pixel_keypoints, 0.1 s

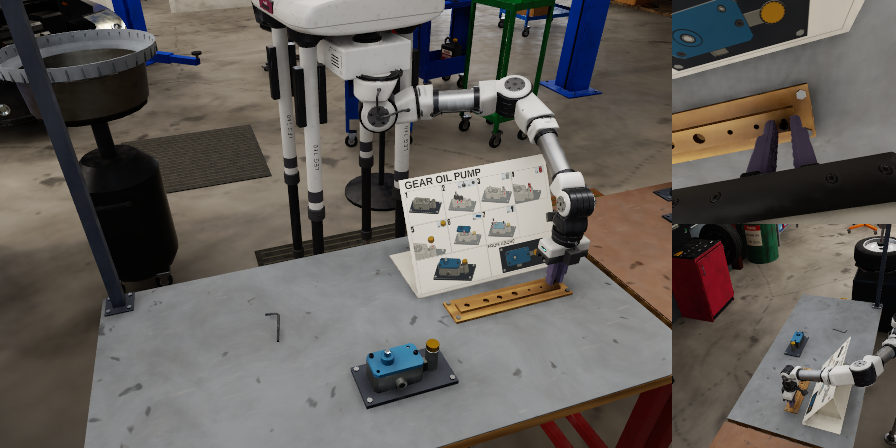R 551 137 1275, 3 83 56, 96 -19 22, 16. Base. Camera 872, -3 -83 -55

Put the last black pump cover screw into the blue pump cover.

R726522500713581501719578498 B500500500
